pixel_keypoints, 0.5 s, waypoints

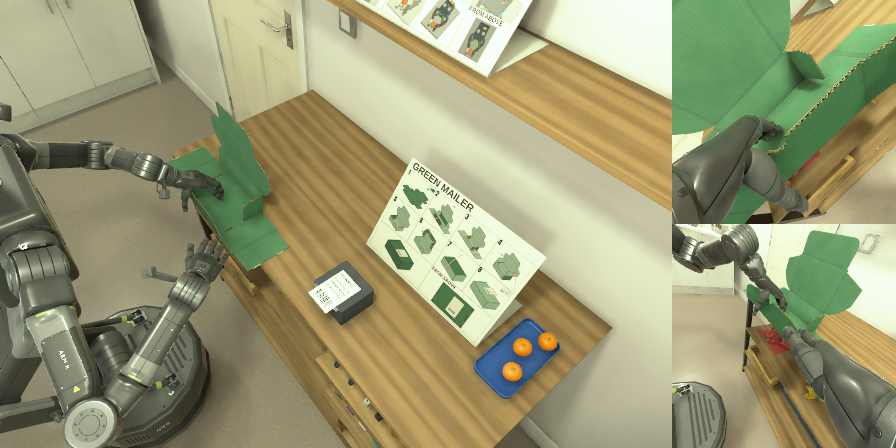R -374 139 1237, -32 42 85, 24 -83 50, 29, tips 55 104 74, 27 143 97, 4 154 102, -18 145 98, -40 123 85. L -423 -69 1476, 5 61 79, -91 36 -22, 96, tips 15 12 123, 21 -104 125, 4 -108 125, -12 -106 121, -28 -103 103. Base. Camera 1932, 0 -63 -78

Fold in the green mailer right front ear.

R364552557356588550365562553t500500500m500499499r500500500l500500499 L358430507350478504385461507t500501500i500498500m501507503r500500500l500499500 B500500500
